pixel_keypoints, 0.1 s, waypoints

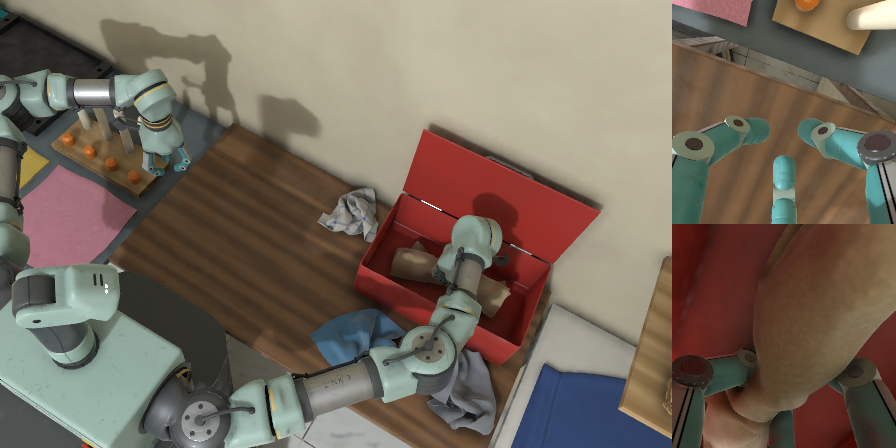R 259 126 1345, -5 43 90, -48 79 -39, 4, tips 0 -16 145, 9 2 145, -5 0 144. L -384 -136 1347, -11 51 85, -34 -82 45, 26, tips 0 21 147, 18 -10 147, -19 -10 147. Base. Camera 1232, 10 -51 -85

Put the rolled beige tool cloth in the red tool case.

R625548514615570513609586510t500512494i482493488m519493488 L325359500330398500334422500t500500500i500500501m499500500 B501500500
